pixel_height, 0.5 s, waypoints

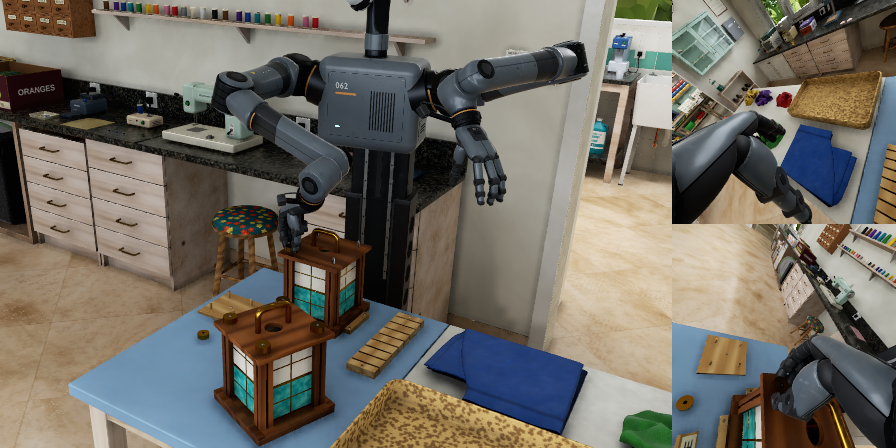R -86 624 1420, -1 100 -2, -46 2 89, 19, tips 17 29 123, 25 65 124, 6 63 123, -13 40 64. L 301 434 1311, -1 100 0, -43 -1 90, 96, tips 17 13 122, 29 -106 123, 6 -107 125, -18 -107 121. Base. Camera 824, 1 37 93, 100 -3 0

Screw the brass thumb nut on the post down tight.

R290243200500553499484t503523493i499489497m500492497r500500494 L468188390t500500500 B500500500
